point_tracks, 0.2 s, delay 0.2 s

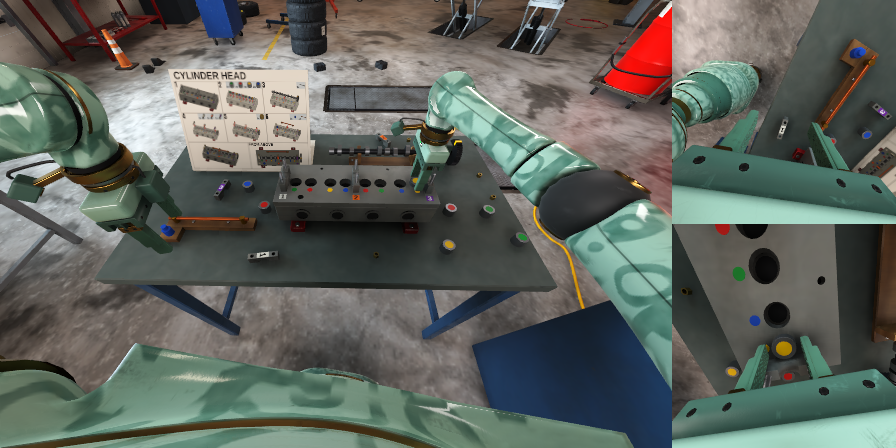R 219 -121 603, -2 60 80, 2 -80 60, 46. L -299 8 399, 0 59 81, -20 -79 58, 70. Base. Camera 530, 0 -59 -80
0: (432.6, 137.8, 0.507)
1: (418.9, 186.7, 0.583)
2: (414.0, 170.2, 0.623)
10: (113.2, 175.8, 0.302)
11: (172.5, 208.2, 0.425)
12: (160.7, 248.9, 0.372)
base: (0.000, 0.000, 0.000)

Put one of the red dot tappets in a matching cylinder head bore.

0: (447.8, 115.1, 0.452)
1: (430.2, 172.4, 0.528)
2: (424.4, 155.3, 0.567)
10: (178.7, 167.2, 0.386)
11: (211.8, 198.5, 0.504)
12: (207.9, 225.4, 0.460)
